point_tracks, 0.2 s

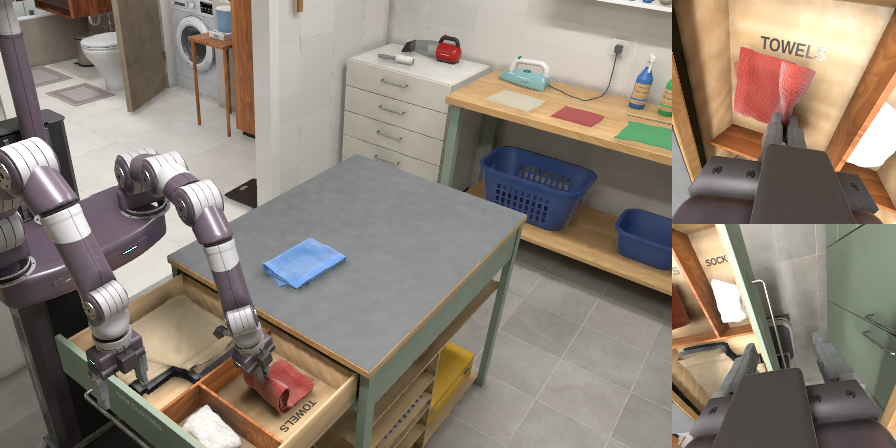R -428 330 1205, -5 85 52, -61 39 -69, 78. L -184 372 1485, 11 72 68, -60 60 -53, 10. Base. Camera 1911, 4 -85 -52
0: (113.0, 342.5, 1.142)
1: (142.3, 373.3, 1.239)
2: (100.3, 401.6, 1.171)
10: (250.4, 345.1, 1.403)
11: (256.5, 377.8, 1.477)
12: (264.6, 369.0, 1.493)
base: (0.000, 0.000, 0.000)

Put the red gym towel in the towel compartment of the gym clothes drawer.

0: (113.2, 342.4, 1.142)
1: (142.4, 373.3, 1.239)
2: (100.3, 401.5, 1.172)
10: (248.7, 351.3, 1.407)
11: (253.1, 385.3, 1.477)
12: (260.2, 378.0, 1.492)
